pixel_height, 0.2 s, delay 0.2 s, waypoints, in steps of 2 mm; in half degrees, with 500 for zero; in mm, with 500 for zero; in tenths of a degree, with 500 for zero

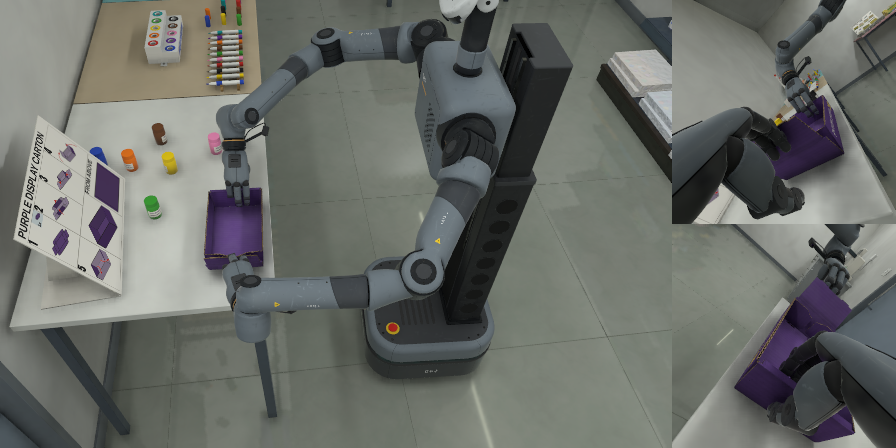R -238 1149 1082, -1 100 -8, 9 -8 -99, 24, tips 17 26 123, 25 67 124, 6 67 124, -13 40 66. L -203 1107 771, -19 86 48, 31 52 -80, 47, tips 17 -15 123, 26 -78 124, 6 -78 125, -13 -40 67. Base. Camera 1989, 1 76 65, 100 -2 0

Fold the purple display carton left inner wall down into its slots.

R244198415501499498499t500499500i499500500m500499499r500501503 L239259447508516503501t500500500i500500500m500500500r500500500 B500500500
